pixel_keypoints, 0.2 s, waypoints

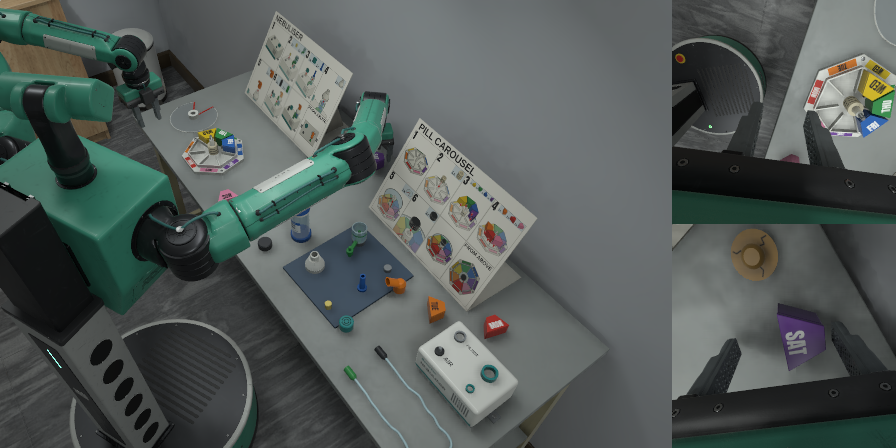R 110 -199 1762, 1 63 77, 99 -11 7, 92. L -524 -296 1616, 0 65 76, 75 -50 44, 42. Base. Camera 1239, 1 -65 -76

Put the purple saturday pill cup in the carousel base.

R536357500524403501547400499 L303288500 B500500500
